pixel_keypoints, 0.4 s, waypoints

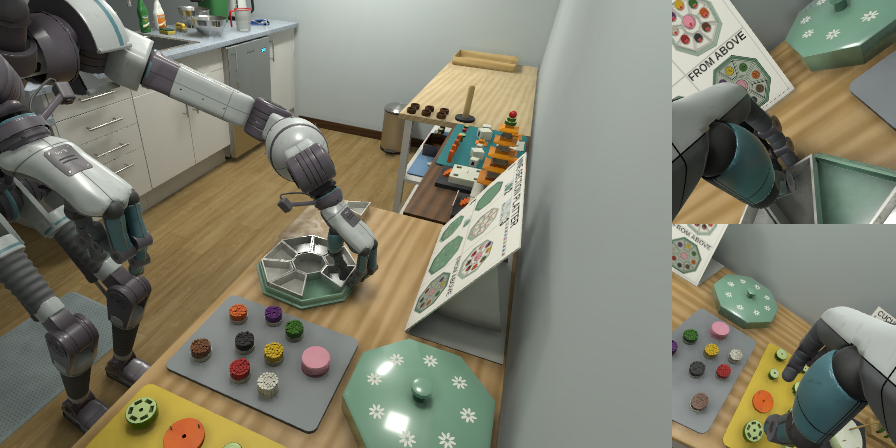R -298 45 568, -5 83 55, 92 25 -31, 28, tips 21 25 153, 22 91 155, 9 54 93. L 28 114 931, -6 83 56, -88 -30 36, 2, tips 22 -47 153, 33 -69 154, 9 -68 153. Base. Camera 647, 5 -83 -55

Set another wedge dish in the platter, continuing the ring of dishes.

R257429500266539501296556499t500500500i499500500m500500500 L520477513506539516524549508t500511500i500489500m500489501 B501500500
